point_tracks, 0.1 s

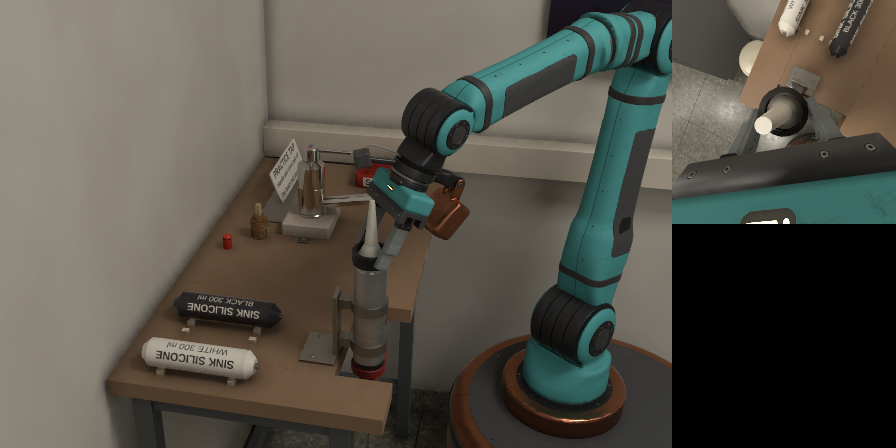R 57 43 1355, -41 87 27, -42 -44 79, 58. Camera 891, 0 -88 -48
0: (405.7, 182.7, 1.323)
1: (383.5, 262.9, 1.324)
2: (360.9, 239.5, 1.386)

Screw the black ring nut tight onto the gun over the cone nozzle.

0: (408.9, 186.5, 1.310)
1: (376.7, 262.5, 1.324)
2: (367.5, 239.7, 1.384)
